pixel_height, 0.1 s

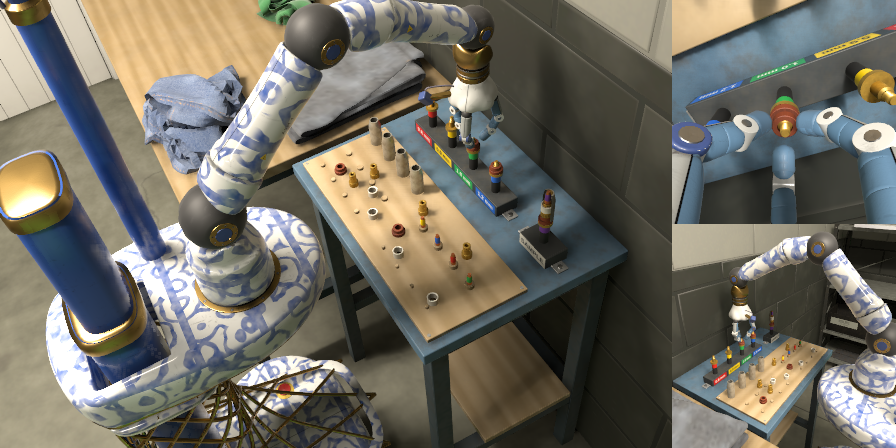R 130 993 1095, 0 100 0, 41 0 91, 22, tips 0 -19 146, 17 9 146, -17 9 146. Base. Camera 1101, -11 74 67, 99 14 0

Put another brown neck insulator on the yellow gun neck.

R463135126500495500506t500497500i502501500m498501500 B500500500
